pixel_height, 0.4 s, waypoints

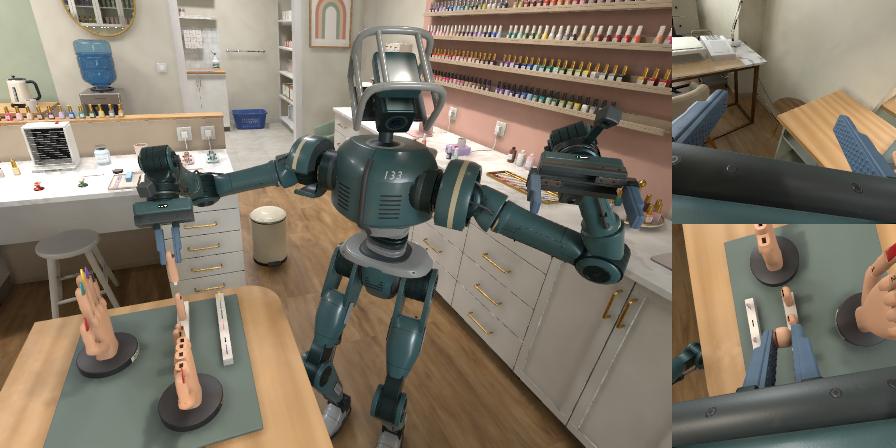R -329 432 663, 19 84 -51, -94 0 -34, 16. L 350 208 470, -36 23 -91, -93 2 37, 110. Base. Camera 652, 2 46 89, 100 -3 0

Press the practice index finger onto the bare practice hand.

R171296229499500500484 B500500500
